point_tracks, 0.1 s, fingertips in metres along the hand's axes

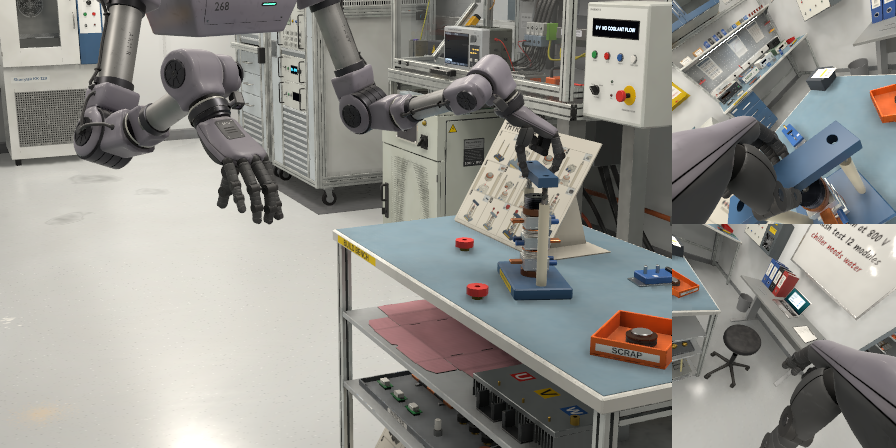R -135 -26 1477, 1 97 25, 71 17 -69, 96, tips 15 -12 123, 26 105 124, 5 106 125, -16 106 122, -40 102 103. L 420 -110 2027, 2 97 23, -100 2 -1, 34, tips 15 -22 125, 23 -70 125, 5 -70 125, -12 -43 55, -28 -40 51. Base. Camera 657, -1 -97 -25
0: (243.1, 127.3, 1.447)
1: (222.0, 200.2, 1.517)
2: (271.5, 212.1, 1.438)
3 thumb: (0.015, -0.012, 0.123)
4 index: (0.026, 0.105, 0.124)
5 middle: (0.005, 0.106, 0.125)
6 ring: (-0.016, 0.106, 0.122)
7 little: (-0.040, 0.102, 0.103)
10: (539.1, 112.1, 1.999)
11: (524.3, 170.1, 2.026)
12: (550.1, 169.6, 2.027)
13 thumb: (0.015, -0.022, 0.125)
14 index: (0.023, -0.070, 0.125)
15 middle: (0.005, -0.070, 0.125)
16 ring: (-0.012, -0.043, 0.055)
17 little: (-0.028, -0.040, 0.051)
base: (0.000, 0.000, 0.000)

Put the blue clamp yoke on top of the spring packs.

0: (243.7, 127.2, 1.447)
1: (222.5, 200.1, 1.517)
2: (272.1, 212.0, 1.437)
10: (539.7, 113.1, 1.999)
11: (528.6, 171.0, 2.026)
12: (547.2, 170.7, 2.027)
13 thumb: (0.020, -0.061, 0.109)
14 index: (0.021, -0.050, 0.119)
15 middle: (0.005, -0.051, 0.117)
16 ring: (-0.012, -0.042, 0.056)
17 little: (-0.027, -0.040, 0.051)
